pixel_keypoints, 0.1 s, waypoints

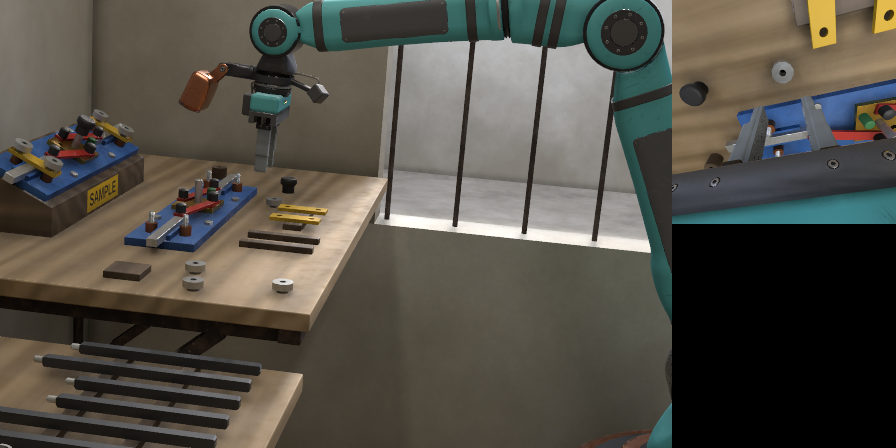R -122 -105 1903, -13 96 25, -16 23 -96, 38. Camera 447, 7 -97 -24

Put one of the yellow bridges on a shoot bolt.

R457310483449410483443418485
